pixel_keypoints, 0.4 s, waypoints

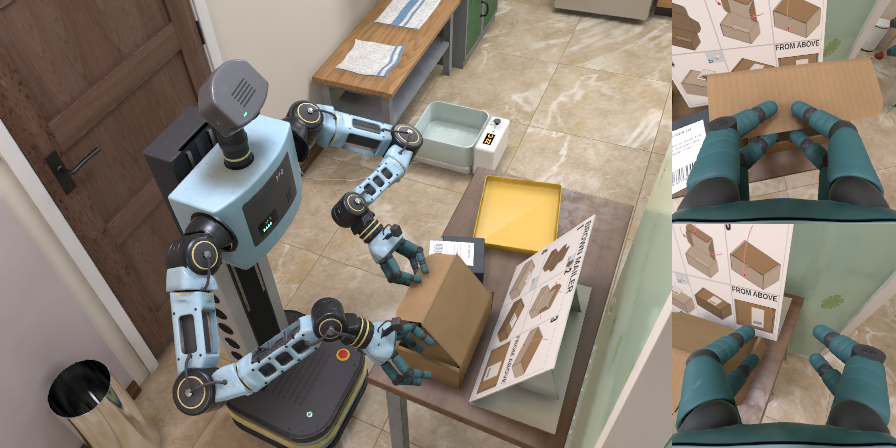R 176 280 1259, 86 43 28, -15 73 -66, 60, tips 18 -38 131, 19 38 131, -19 38 131, -19 -38 131. L 189 121 1445, 72 70 -1, -61 63 -48, 13, tips 18 15 132, 19 -14 131, -19 -14 131, -19 15 131. Base. Camera 1348, -11 -67 -74

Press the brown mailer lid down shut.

R596628497627633524635686522t500500500i500500499m500500500r500500500 L543522500575583499585567502t500501500i500496502m500500499r500500500 B500499500
